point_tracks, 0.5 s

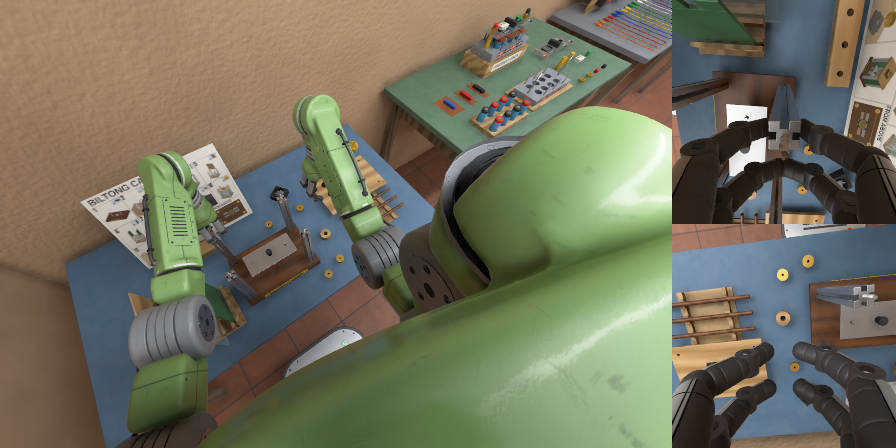R -39 -96 749, 0 47 88, -87 44 -24, 15, tips 18 -16 147, 18 15 146, -18 15 146, -18 -15 146. L -343 18 749, 0 47 88, -60 -71 38, 16, tips 18 16 146, 18 -16 145, -18 -5 141, -18 5 141. Base. Camera 1671, 0 -47 -88
0: (319.1, 160.7, 0.643)
1: (326.8, 186.9, 0.753)
2: (316.0, 192.0, 0.745)
3: (0.018, -0.016, 0.147)
4: (0.018, 0.015, 0.146)
5: (-0.018, 0.015, 0.146)
6: (-0.018, -0.015, 0.146)
10: (194.8, 207.3, 0.643)
11: (211.7, 225.0, 0.756)
12: (217.1, 233.9, 0.742)
13: (0.018, 0.016, 0.146)
14: (0.018, -0.016, 0.145)
15: (-0.018, -0.005, 0.141)
16: (-0.018, 0.005, 0.141)
base: (0.000, 0.000, 0.000)

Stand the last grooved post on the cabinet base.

0: (319.1, 160.7, 0.643)
1: (326.7, 187.0, 0.753)
2: (316.1, 192.0, 0.745)
3: (0.018, -0.015, 0.147)
4: (0.018, 0.016, 0.146)
5: (-0.018, 0.016, 0.146)
10: (196.0, 209.1, 0.650)
11: (213.7, 228.0, 0.760)
12: (216.9, 233.3, 0.752)
13: (0.018, -0.015, 0.128)
14: (0.018, 0.027, 0.118)
15: (-0.018, 0.025, 0.121)
16: (-0.018, -0.024, 0.122)
